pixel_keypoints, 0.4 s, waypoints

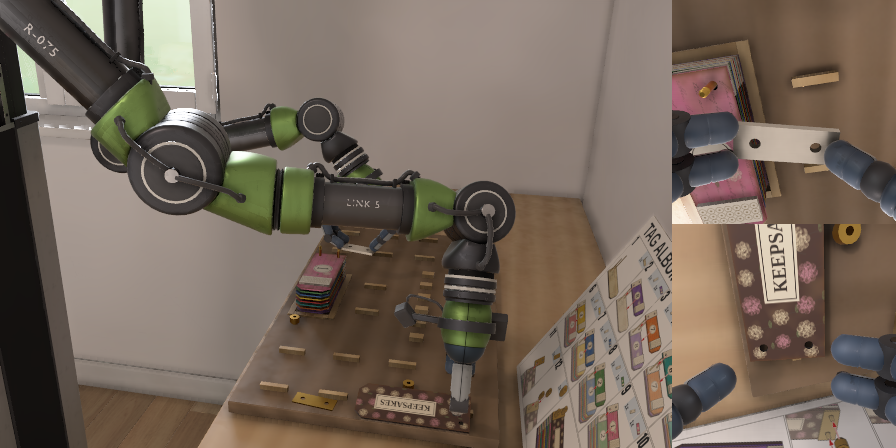R 156 213 856, 2 83 56, 20 -56 81, 50, tips 0 -35 131, 12 33 132, -12 33 132. L 40 44 1190, 1 93 36, 90 15 -41, 45, tips 0 30 129, 12 -32 131, -12 -32 131. Base. Camera 583, 1 -93 -37

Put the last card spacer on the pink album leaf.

R629643500619782498622716502t500500500i500500500m500500500 L491430526505525534478522519t500486494i500511496m500511496 B500500500
